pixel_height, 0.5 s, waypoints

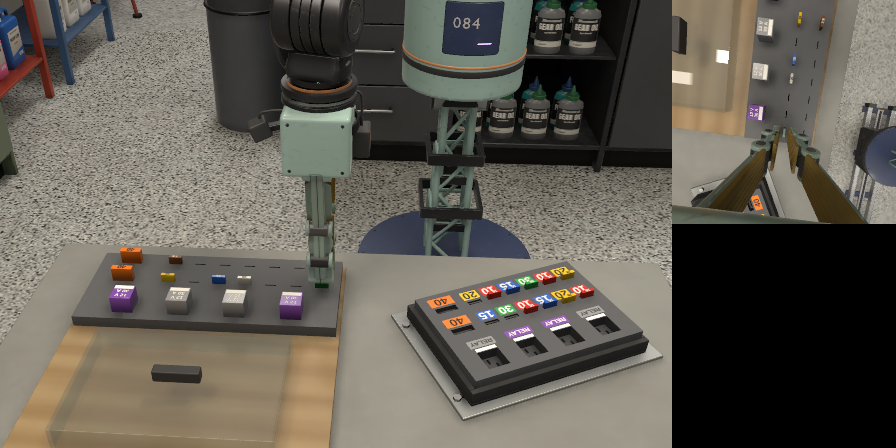R -21 590 808, 0 100 0, 7 0 100, 16. Base. Camera 659, 0 55 84, 100 0 0

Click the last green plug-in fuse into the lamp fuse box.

R321270054500500500500
